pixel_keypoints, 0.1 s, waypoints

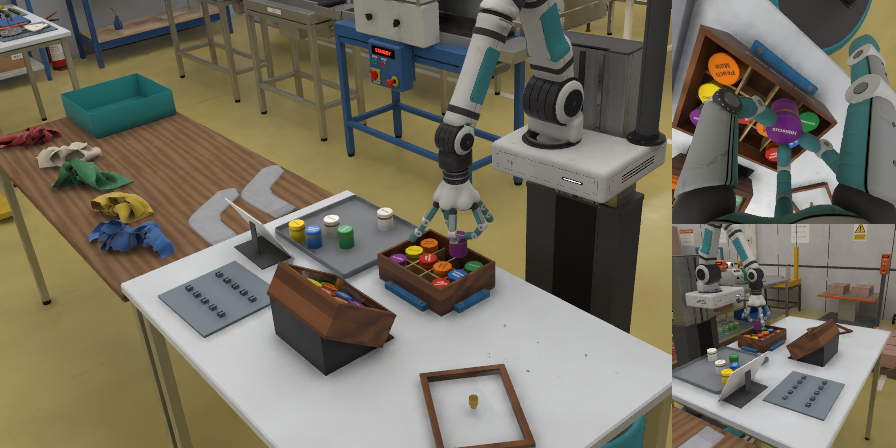R 289 28 1828, 10 87 48, 30 43 -85, 37, tips 0 -27 133, 100 -33 139, 15 22 133, -15 21 133, -101 -33 139. Base. Camera 1044, -10 -87 -48

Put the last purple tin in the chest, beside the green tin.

R618462505617523501624535508t500503498i501500499m498498499r500499500l496499497 B500500500
